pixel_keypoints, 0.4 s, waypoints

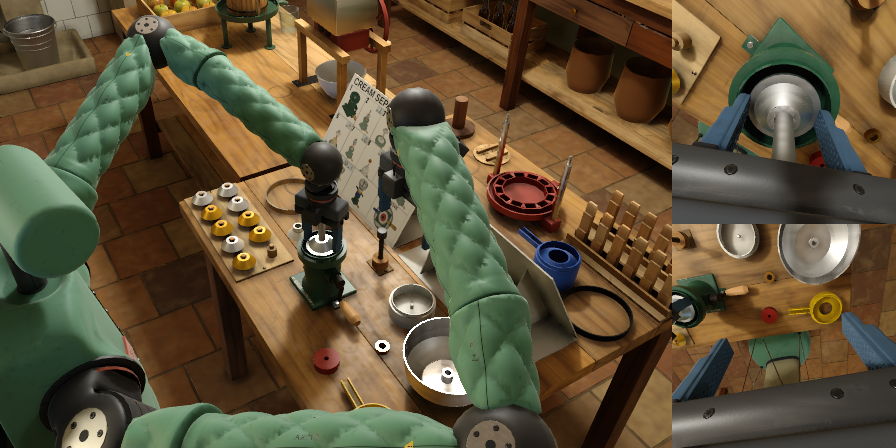R 120 -3 1113, 0 76 65, 55 54 -64, 110. L -31 36 1445, -1 76 65, 84 36 -41, 66. Base. Camera 1112, 0 -76 -65

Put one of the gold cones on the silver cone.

R574411500546467500592528500 L485451492
